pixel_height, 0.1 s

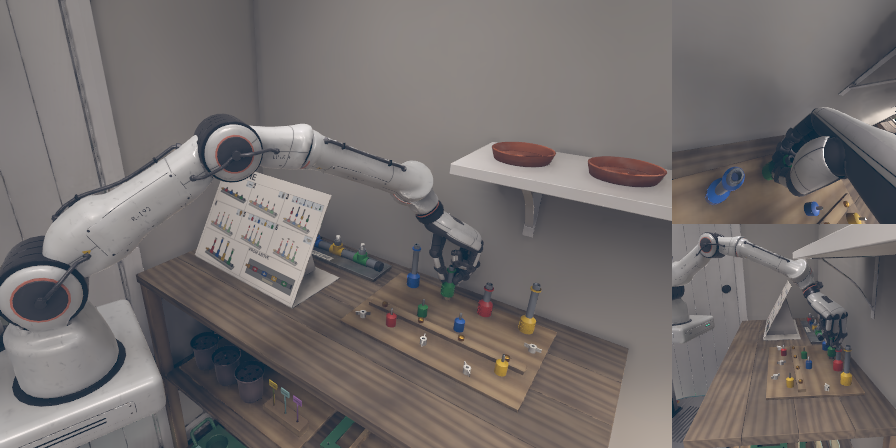R 300 559 926, 0 100 0, 99 0 12, 5, tips 22 51 177, 34 77 178, 9 79 178, -14 57 87, -30 57 78. Base. Camera 639, 1 41 91, 100 -2 0

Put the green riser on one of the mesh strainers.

R448266103500496500495t501511497i499496499m500493497r500501496l500501497 B500500500
